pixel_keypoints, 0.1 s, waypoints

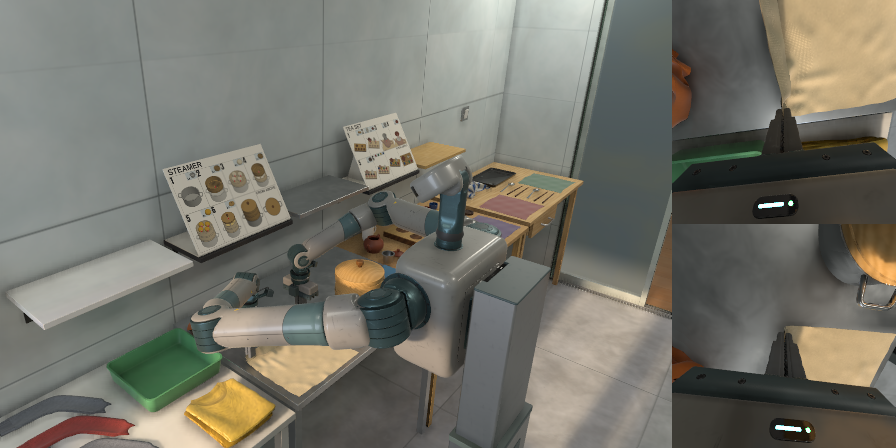R -125 348 1894, 0 92 40, 77 26 -59, 2. L -280 422 1721, -1 92 40, 77 26 -58, 2. Base. Camera 1126, 1 -92 -40

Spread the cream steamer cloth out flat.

R458599513455638515461644512 L406644514411692513405686516 B501499500
